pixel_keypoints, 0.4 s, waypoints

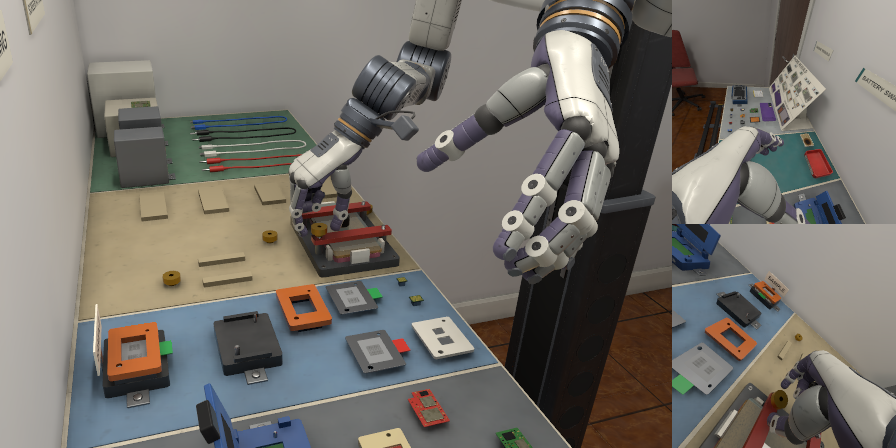R -25 2 907, -2 89 46, -92 17 -36, 22, tips 15 21 124, 15 73 125, 7 44 73, -10 41 64, -21 39 57. L 92 -18 420, -71 67 19, -32 -55 77, 96, tips 15 12 123, 21 -106 124, 4 -106 125, -13 -107 122, -28 -104 102. Base. Camera 480, 3 -89 -46

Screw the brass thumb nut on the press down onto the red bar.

R489384512t500499500i500500500m500500500r500499502l500500503 B500500500
